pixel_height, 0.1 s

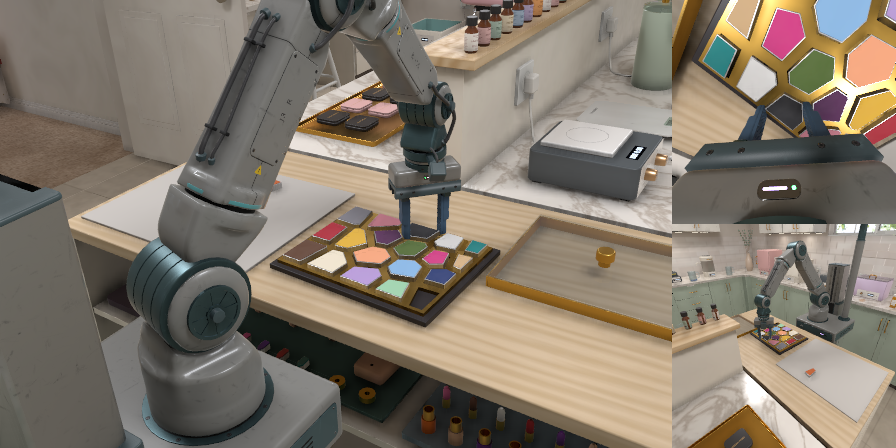R 119 578 1046, 0 100 0, -98 0 -20, 52. Camera 609, -3 47 88, 100 5 0

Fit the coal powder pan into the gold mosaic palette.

R423227031500500500499
